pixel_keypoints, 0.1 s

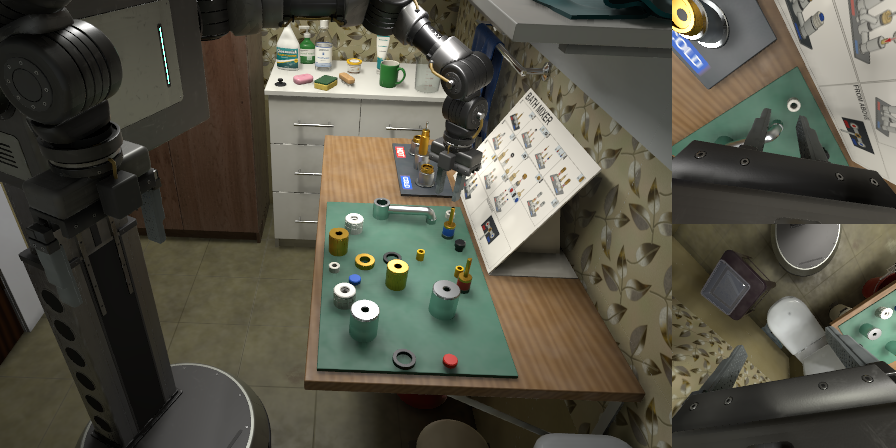R -241 40 537, -4 82 58, 44 -50 74, 110. L 268 -77 1175, -4 82 57, 70 44 -57, 37. Base. Camera 1561, 4 -82 -58

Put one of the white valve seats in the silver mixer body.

R252407500 L625390497626465497606450498 B500500500
